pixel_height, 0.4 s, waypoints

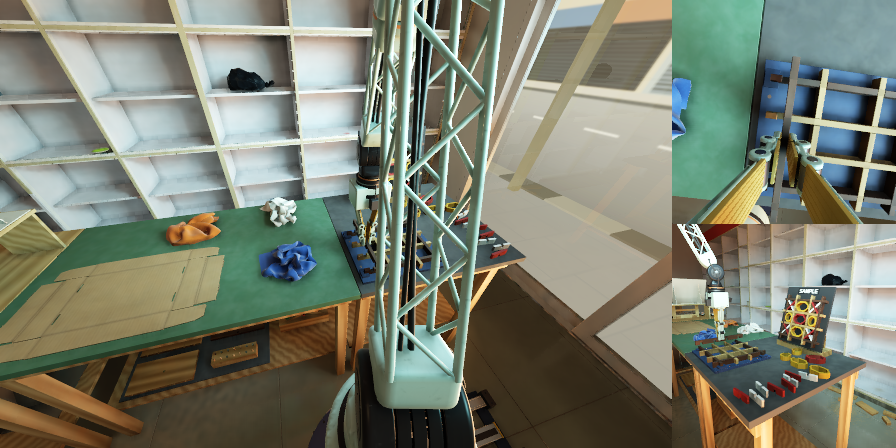R 113 566 648, 2 100 0, 97 -2 25, 11. Base. Camera 651, 0 61 79, 100 0 0

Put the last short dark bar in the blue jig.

R362240074500500503489 B500500500
